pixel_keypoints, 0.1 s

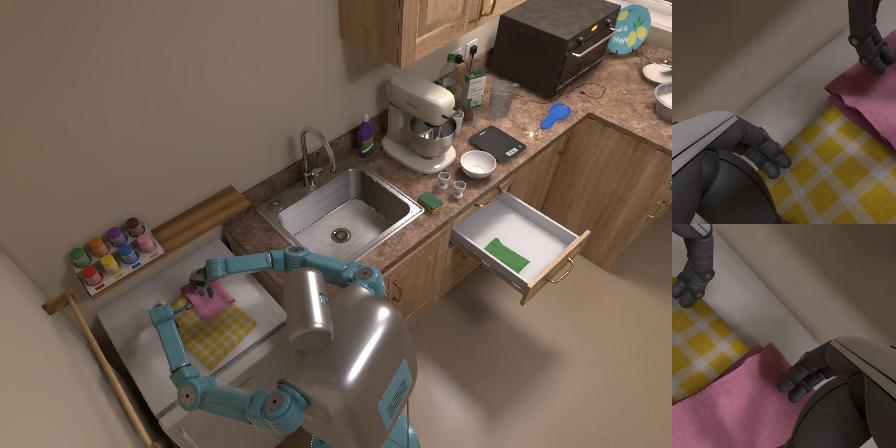R -506 252 1837, 0 69 73, -81 -43 41, 62, tips 15 9 125, 21 85 125, 4 85 125. L -608 350 1769, 9 60 80, 70 53 -48, 61, tips 15 -9 125, 21 -85 125, 4 -85 125. Base. Camera 2399, -6 -66 -75

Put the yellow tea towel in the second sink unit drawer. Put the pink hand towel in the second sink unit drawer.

R361569501376607500359589503t500500500i500500500m500500500 L323619502342653500329629503t500500500i500501500m500500500 B500500500
